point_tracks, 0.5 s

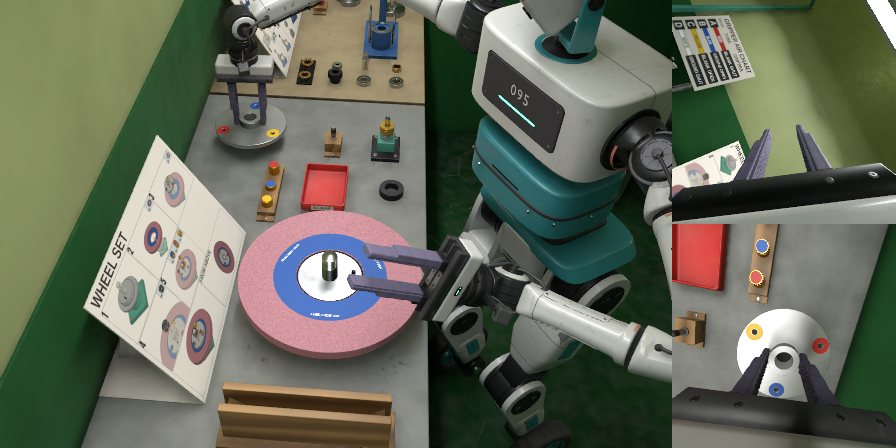R -210 -258 1688, -1 70 72, -100 -3 2, 53. L 41 61 975, -88 -16 -45, 38 -80 -47, 45. Base. Camera 1102, 1 -70 -71
0: (245.0, 75.7, 1.602)
1: (264.1, 117.8, 1.687)
2: (234.4, 117.0, 1.689)
10: (433.5, 277.2, 1.029)
11: (373.6, 248.4, 0.960)
12: (355.0, 283.8, 0.990)
base: (0.000, 0.000, 0.000)

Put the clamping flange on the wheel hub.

0: (253.0, 76.6, 1.521)
1: (268.9, 124.0, 1.598)
2: (244.9, 117.2, 1.615)
10: (434.9, 277.8, 1.029)
11: (375.2, 249.0, 0.960)
12: (356.5, 284.3, 0.990)
